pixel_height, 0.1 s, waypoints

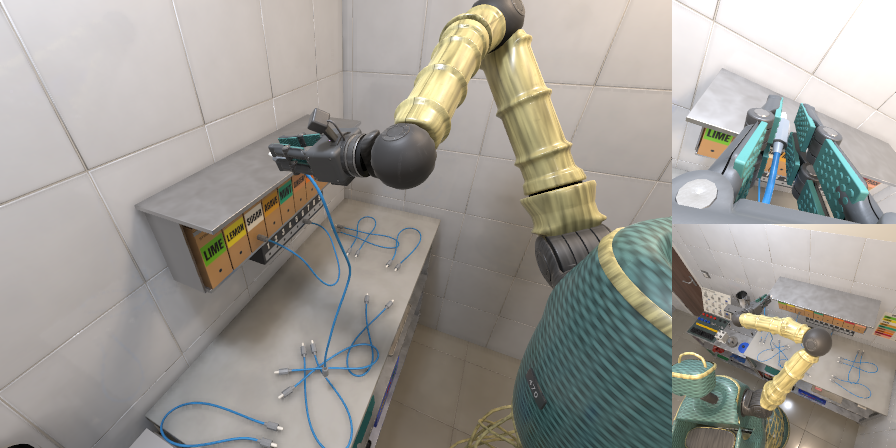R -94 219 538, -78 20 59, 55 -22 80, 16. Base. Camera 919, -1 57 82, 100 2 0

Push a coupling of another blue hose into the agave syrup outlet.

R296184612478491478485 B500500500
